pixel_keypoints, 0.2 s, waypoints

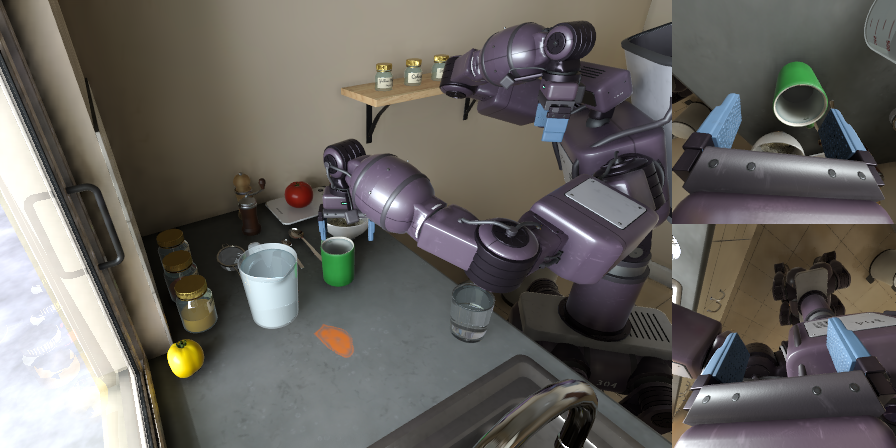R 464 -210 876, 4 86 52, 26 -51 82, 94. L 26 17 899, 5 86 51, -99 -1 10, 94. Camera 619, -4 -86 -51

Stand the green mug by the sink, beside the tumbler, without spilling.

R724269500714368500705344500 L498433516475506512525505518
